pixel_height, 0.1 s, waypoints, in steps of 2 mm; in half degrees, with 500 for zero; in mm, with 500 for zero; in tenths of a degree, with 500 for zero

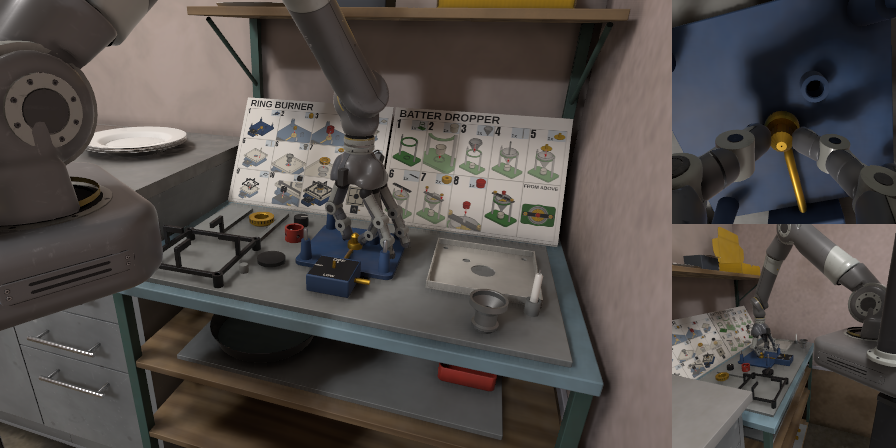R 50 394 878, 1 100 0, 83 0 -56, 15, tips 0 -22 176, 30 99 175, 0 16 178, -30 94 176. Base. Camera 1231, 1 39 92, 100 -2 0

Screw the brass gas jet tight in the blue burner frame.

R355232418500500501505t500496500i500500500m500502500r500500500 B500500500
